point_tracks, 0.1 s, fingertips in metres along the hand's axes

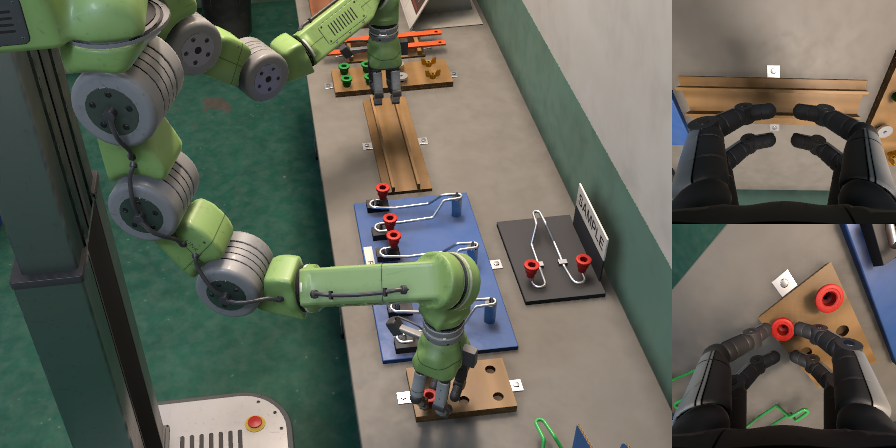R 161 269 1431, 4 76 65, 49 -58 65, 22, tips 18 -20 146, 18 18 146, -18 14 144, -18 -13 144. L 103 -267 1961, 4 76 65, -10 -64 76, 16, tips 19 16 130, 18 -16 131, -18 -16 131, -18 16 131. Base. Camera 1179, -4 -76 -65
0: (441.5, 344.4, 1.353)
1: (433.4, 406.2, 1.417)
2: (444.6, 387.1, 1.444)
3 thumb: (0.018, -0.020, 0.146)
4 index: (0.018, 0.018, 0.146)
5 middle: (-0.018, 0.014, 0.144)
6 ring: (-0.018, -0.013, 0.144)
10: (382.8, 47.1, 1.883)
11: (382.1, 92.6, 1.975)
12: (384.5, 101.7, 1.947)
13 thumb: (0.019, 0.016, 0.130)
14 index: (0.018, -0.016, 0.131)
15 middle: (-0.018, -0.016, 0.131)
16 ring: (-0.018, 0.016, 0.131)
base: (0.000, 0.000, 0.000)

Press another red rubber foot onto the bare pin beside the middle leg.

0: (442.1, 341.0, 1.348)
1: (436.2, 399.5, 1.417)
2: (443.2, 387.7, 1.434)
3 thumb: (0.018, -0.010, 0.143)
4 index: (0.018, 0.007, 0.142)
5 middle: (-0.018, 0.008, 0.142)
6 ring: (-0.018, -0.006, 0.141)
10: (382.7, 47.1, 1.883)
11: (382.1, 92.5, 1.975)
12: (384.4, 101.6, 1.947)
13 thumb: (0.019, 0.017, 0.130)
